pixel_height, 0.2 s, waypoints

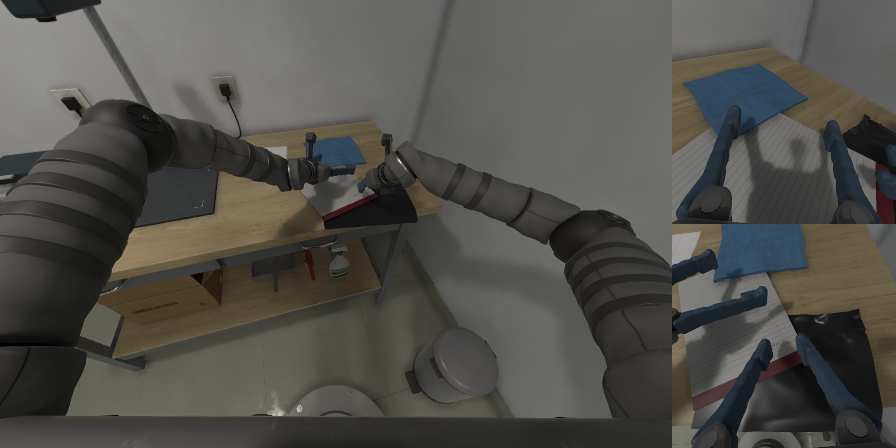R 106 474 590, -19 75 64, 96 0 28, 36. L -3 465 704, 48 38 79, 85 2 -53, 124. Camera 525, 0 74 67, 100 0 0

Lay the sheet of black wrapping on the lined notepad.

R384182048498506499500 L344163060488518511501
